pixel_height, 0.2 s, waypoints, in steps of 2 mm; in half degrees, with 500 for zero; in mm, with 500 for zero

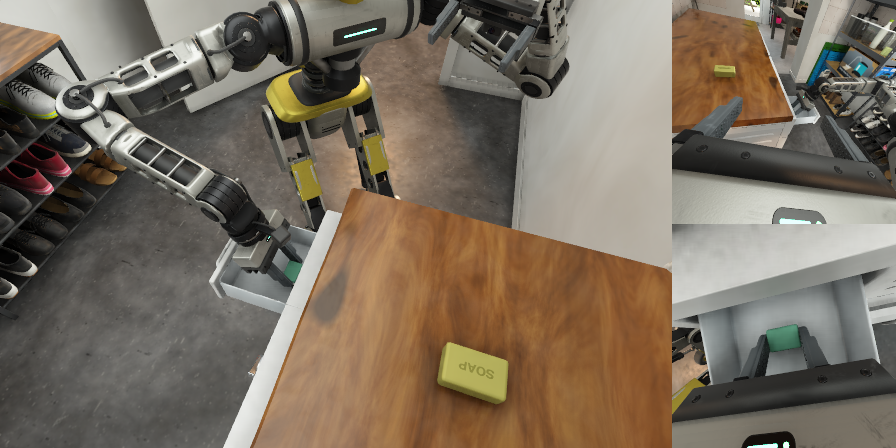R -87 652 339, 45 88 -15, -32 0 -95, 41. L 205 311 543, -59 33 -74, -78 0 63, 110. Camera 1422, 0 82 57, 100 0 0

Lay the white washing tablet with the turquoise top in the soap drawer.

R289269385500500500520 L468047556
